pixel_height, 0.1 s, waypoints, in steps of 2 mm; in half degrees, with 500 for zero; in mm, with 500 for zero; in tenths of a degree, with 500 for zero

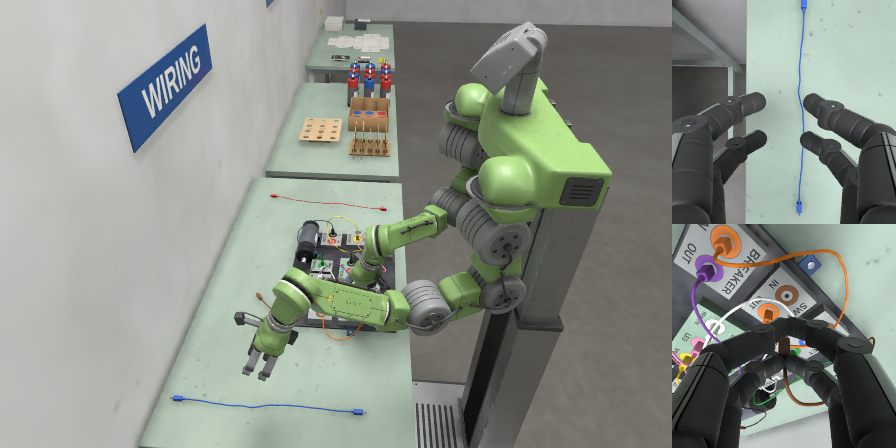R 63 984 1005, -20 95 24, -76 0 -65, 0, tips 18 -1 145, 18 7 146, -18 8 147, -18 -8 147. L -178 883 677, -40 91 3, 9 0 100, 30, tips 18 23 147, 18 -23 147, -18 -23 147, -18 23 146. Base. Camera 1925, 0 59 81, 100 0 0

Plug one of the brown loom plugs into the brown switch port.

R356291471500500500500t500536469i500449451m500450451r500551450 L256361521500500500501i500500500m500500500r500500500 B500500500
